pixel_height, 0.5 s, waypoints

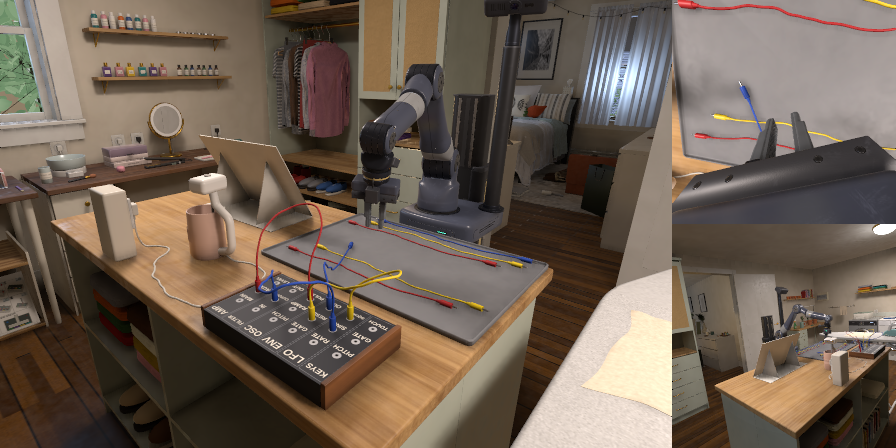R 97 359 995, 1 98 19, 95 5 -31, 23. Base. Camera 470, 0 34 94, 100 1 0

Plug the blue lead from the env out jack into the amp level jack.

R349234051546489482500 B500500500
